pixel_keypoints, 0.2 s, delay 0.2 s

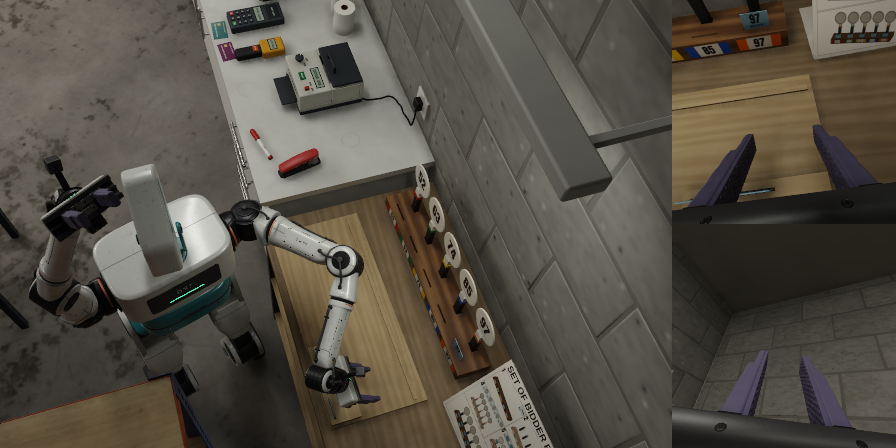R -361 -22 1063, 48 4 -87, -71 60 -36, 42. L 96 454 1980, 53 24 81, 30 84 -45, 76. Base. Camera 2058, 4 -48 -88

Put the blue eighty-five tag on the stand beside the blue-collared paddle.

R249475500 L475758488503786489493736489 B500500500
